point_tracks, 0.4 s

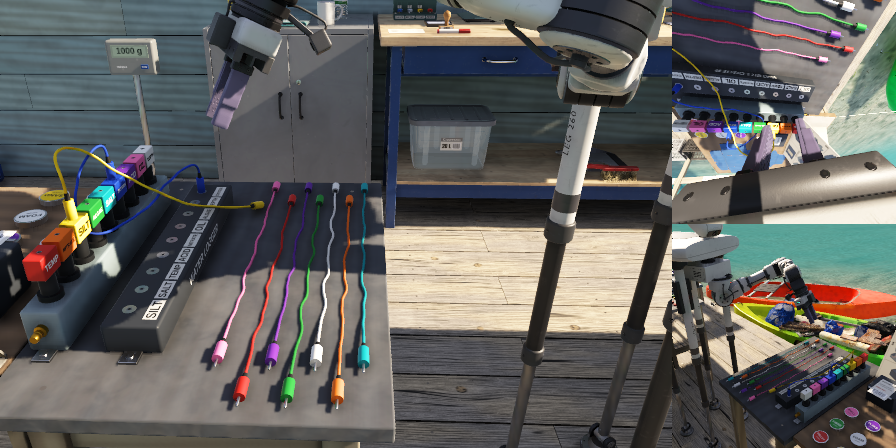R -149 -141 731, -41 87 27, 35 42 -84, 32. Base. Camera 479, -1 -89 -46
0: (253.6, 21.5, 0.699)
1: (214.5, 107.2, 0.753)
2: (222.0, 117.9, 0.709)
base: (0.000, 0.000, 0.000)

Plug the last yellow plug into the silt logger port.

0: (239.9, 50.6, 0.769)
1: (229.2, 134.0, 0.833)
2: (247.1, 142.9, 0.796)
